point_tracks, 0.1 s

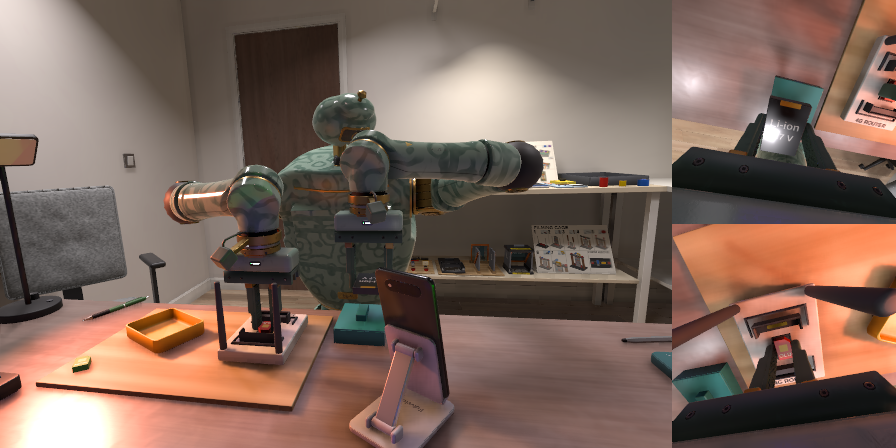R -115 160 599, 4 98 19, -98 0 19, 21. L 59 99 629, 3 98 18, -98 0 19, 49. Base. Camera 301, -4 -98 -17
0: (259.7, 249.9, 0.575)
1: (277.2, 321.0, 0.595)
2: (253.4, 319.7, 0.602)
10: (367.8, 211.5, 0.608)
11: (349.3, 279.6, 0.635)
12: (389.2, 280.8, 0.622)
base: (0.000, 0.000, 0.000)

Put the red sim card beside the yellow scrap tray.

0: (259.5, 250.3, 0.575)
1: (272.9, 321.2, 0.596)
2: (257.4, 320.4, 0.601)
10: (367.7, 211.5, 0.608)
11: (353.3, 279.6, 0.634)
12: (385.0, 280.6, 0.624)
